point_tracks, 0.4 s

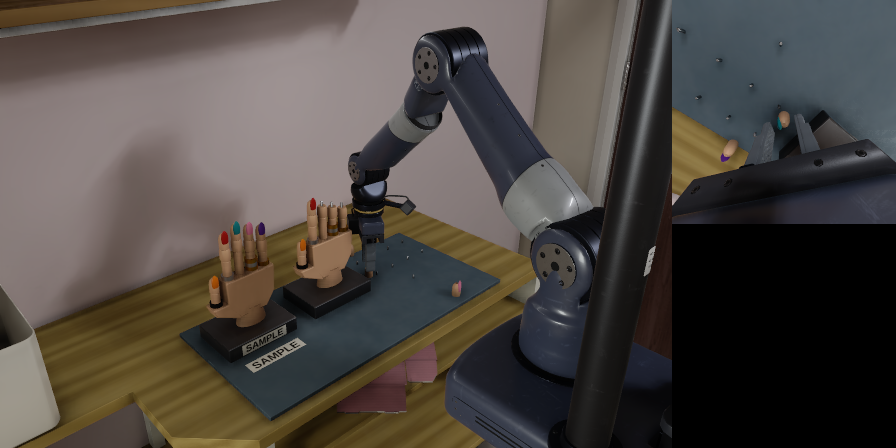R 72 82 1381, 2 89 45, 13 45 -88, 32. Base. Camera 745, -3 -89 -45
0: (367.7, 211.3, 1.327)
1: (365.5, 254.3, 1.404)
2: (369.7, 266.0, 1.358)
base: (0.000, 0.000, 0.000)

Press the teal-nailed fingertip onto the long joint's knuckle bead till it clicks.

0: (367.8, 219.6, 1.336)
1: (366.2, 262.4, 1.411)
2: (369.4, 273.3, 1.369)
